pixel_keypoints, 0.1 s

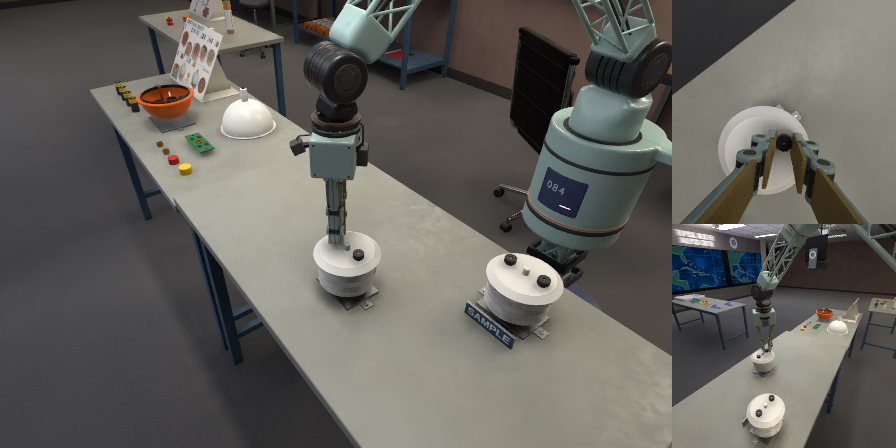R 2 12 940, 1 79 62, 14 -61 78, 22. Camera 729, -1 -79 -61

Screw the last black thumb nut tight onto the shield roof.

R500432494498515488501491501
